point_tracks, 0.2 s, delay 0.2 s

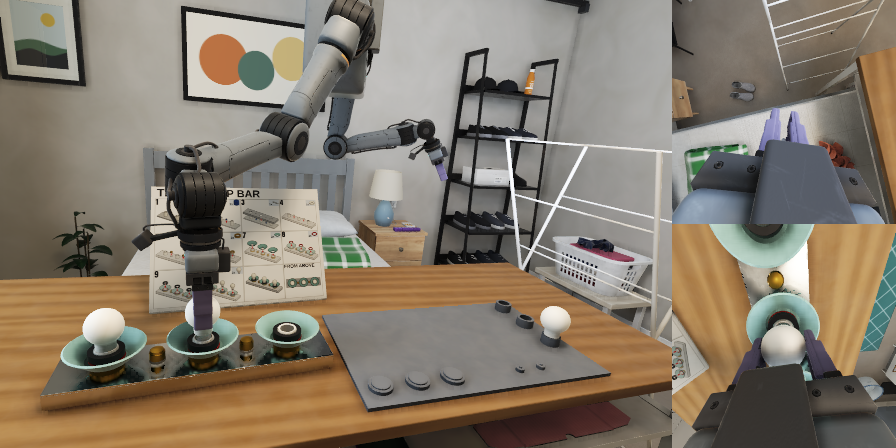R -231 154 656, -7 96 26, 36 26 -90, 56. L 439 -194 1553, 42 85 32, -13 40 -91, 14. Base. Camera 446, 8 -96 -26
0: (200.0, 246.0, 0.625)
1: (200.5, 302.0, 0.690)
2: (202.4, 322.8, 0.622)
10: (432.4, 148.7, 1.515)
11: (442.8, 176.7, 1.538)
12: (441.7, 174.3, 1.568)
base: (0.000, 0.000, 0.000)

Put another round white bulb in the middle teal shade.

0: (199.5, 247.1, 0.627)
1: (204.0, 303.2, 0.691)
2: (197.3, 323.5, 0.623)
10: (432.4, 148.7, 1.515)
11: (442.7, 176.7, 1.538)
12: (441.7, 174.3, 1.569)
